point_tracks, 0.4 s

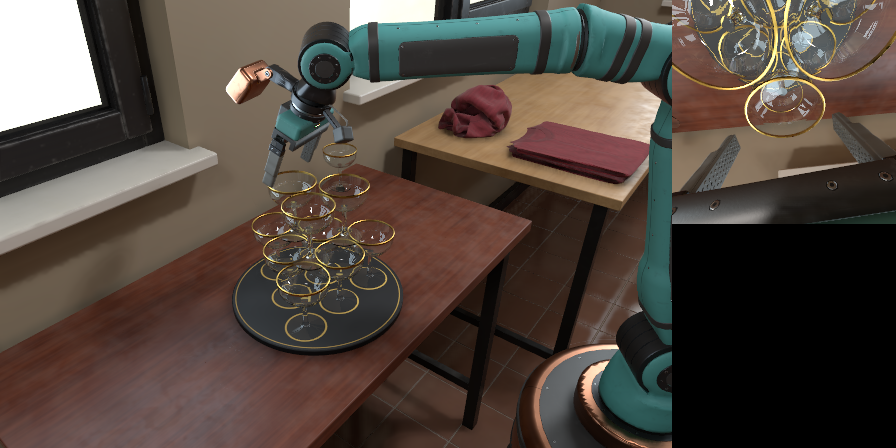R -86 -106 963, -32 69 64, -50 45 -74, 110. Camera 1428, -1 -86 -52
0: (306.8, 110.6, 0.886)
1: (307.4, 152.6, 1.011)
2: (266.9, 179.2, 0.915)

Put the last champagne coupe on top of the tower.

0: (319.9, 82.2, 0.944)
1: (314.4, 125.7, 1.068)
2: (284.1, 149.3, 0.966)
